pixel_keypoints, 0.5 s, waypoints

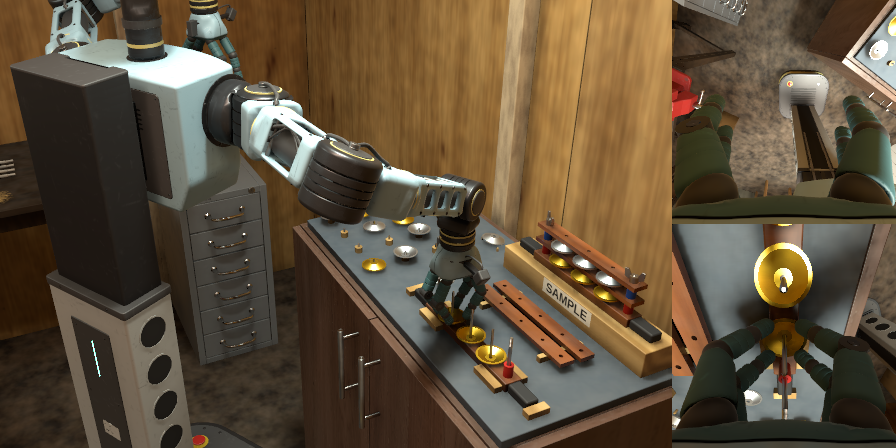R 205 150 1327, 2 88 48, -91 21 -34, 19, tips 19 -17 130, 19 18 131, -19 19 130, -19 -18 131. L -275 -332 1659, 2 88 48, 81 27 -52, 112, tips 19 66 131, 19 -66 131, -19 -66 131, -19 66 131. Base. Camera 831, -2 -88 -48

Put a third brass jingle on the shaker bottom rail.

R618538500629620503599633497t499488500i500510500m500510500r500489500 L369192500397281500354267500 B500500500
